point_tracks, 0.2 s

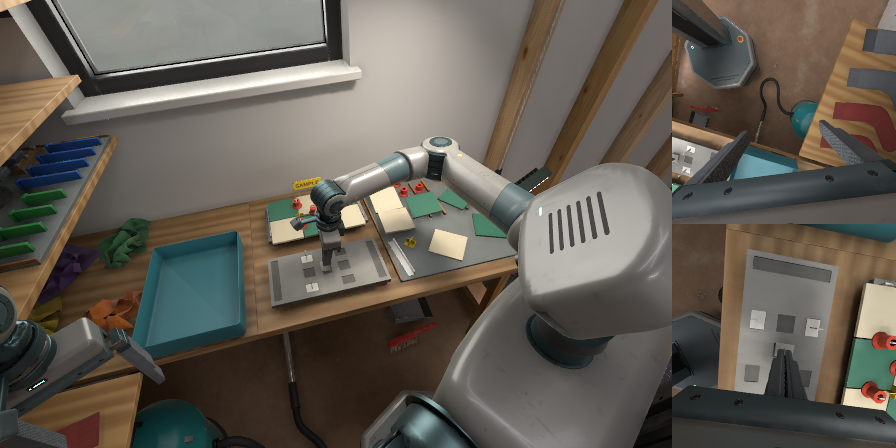R -29 111 944, -4 67 74, -22 -73 65, 1. L -340 275 467, 6 71 70, -76 49 -43, 128. Base. Camera 817, -6 -71 -70
0: (326.4, 233.9, 0.856)
1: (326.3, 262.3, 0.937)
2: (324.9, 256.7, 0.951)
10: (53.0, 377.0, 0.382)
11: (52.6, 445.2, 0.435)
12: (158.2, 371.2, 0.498)
base: (0.000, 0.000, 0.000)

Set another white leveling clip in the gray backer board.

0: (327.0, 235.9, 0.861)
1: (326.7, 263.8, 0.943)
2: (325.4, 258.5, 0.956)
10: (53.0, 376.9, 0.382)
11: (52.7, 445.1, 0.435)
12: (158.3, 371.2, 0.498)
